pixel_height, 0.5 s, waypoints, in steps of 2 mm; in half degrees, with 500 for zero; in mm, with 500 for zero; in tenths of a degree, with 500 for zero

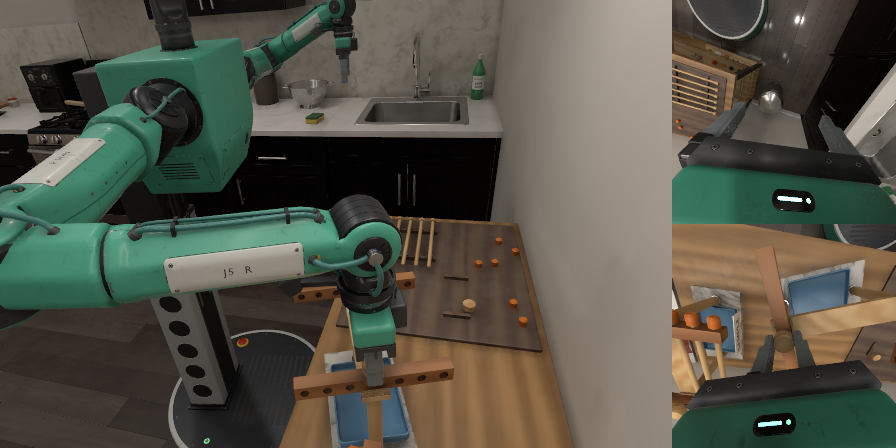R 16 444 374, 2 100 0, -7 1 100, 28. L 13 265 1442, 0 100 0, 8 0 100, 110. Base. Camera 1504, -4 51 86, 100 8 0

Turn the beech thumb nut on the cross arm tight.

R371363530502629500472 L345074620500500500500 B500500500
